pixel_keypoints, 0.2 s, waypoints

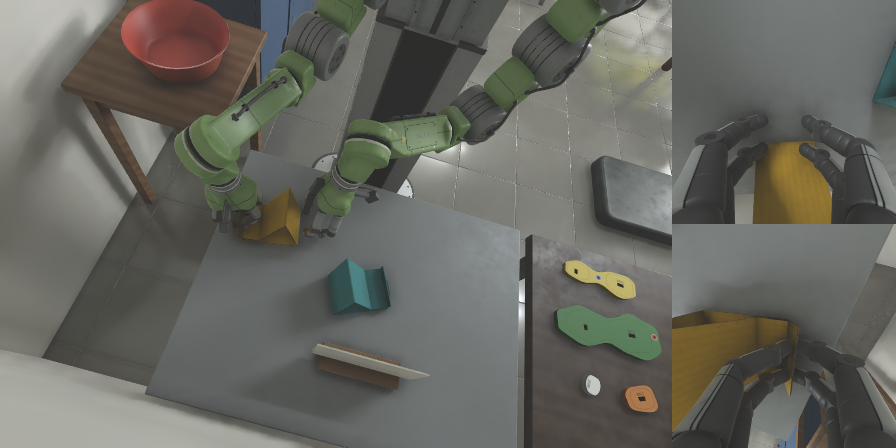R -196 -16 812, 1 41 91, -100 5 -1, 0, tips 18 3 143, 18 15 144, -18 12 144, -18 -1 143. L -47 -6 839, -41 52 75, 5 83 -55, 36, tips 18 26 147, 18 -26 146, -18 -26 147, -18 26 147. Base. Camera 776, 17 -42 -89

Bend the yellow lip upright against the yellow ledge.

R394447500413487500404488500t500516490i500474487m500472484r500526482 L508442490485504493485476489t500500500i500500500 B500500500
